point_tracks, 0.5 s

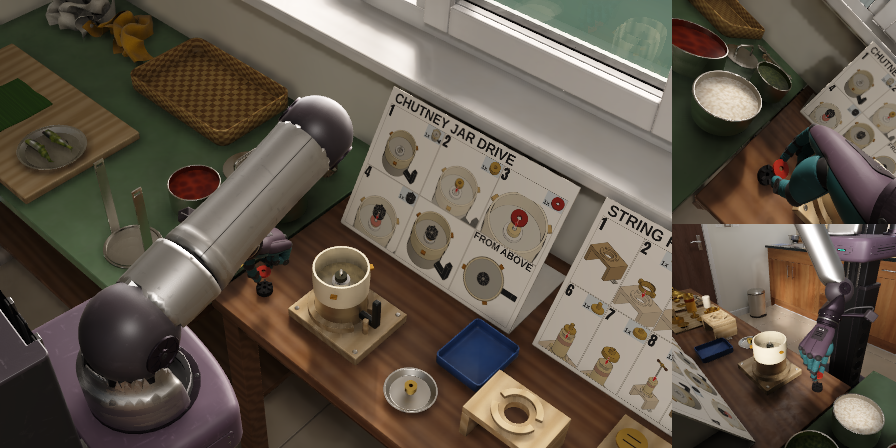R -136 86 1690, 0 71 71, 53 -60 60, 12, tips 15 29 124, 15 67 125, 7 45 62, -10 43 56, -22 42 51. Base. Camera 1313, 0 -71 -71
0: (257.8, 223.7, 1.605)
1: (256.9, 274.7, 1.681)
2: (266.9, 263.8, 1.700)
3: (0.015, 0.029, 0.124)
4: (0.015, 0.067, 0.125)
5: (0.007, 0.045, 0.062)
6: (-0.010, 0.043, 0.056)
7: (-0.022, 0.042, 0.051)
base: (0.000, 0.000, 0.000)

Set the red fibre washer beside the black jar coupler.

0: (258.2, 233.9, 1.622)
1: (259.2, 281.9, 1.701)
2: (265.3, 275.2, 1.713)
3: (0.016, 0.036, 0.123)
4: (0.016, 0.059, 0.123)
5: (0.007, 0.045, 0.063)
6: (-0.010, 0.043, 0.055)
7: (-0.021, 0.041, 0.051)
